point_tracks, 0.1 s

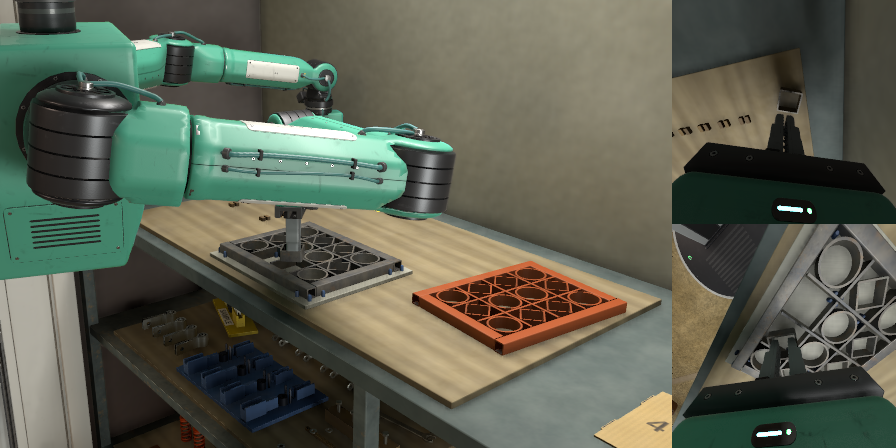R -75 43 1378, -1 95 32, 10 -32 94, 12. L -43 -157 1929, -1 95 32, 96 -9 28, 3. Base. Camera 1422, 1 -94 -33
0: (292.3, 181.6, 1.340)
1: (291.1, 250.4, 1.363)
2: (293.9, 244.0, 1.393)
10: (317.8, 111.3, 1.890)
11: (322.2, 159.2, 1.932)
12: (313.2, 159.8, 1.925)
base: (0.000, 0.000, 0.000)

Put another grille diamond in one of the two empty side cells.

0: (292.2, 181.5, 1.339)
1: (290.9, 250.5, 1.361)
2: (294.0, 243.7, 1.394)
10: (318.1, 113.3, 1.907)
11: (323.1, 160.6, 1.950)
12: (312.9, 161.3, 1.942)
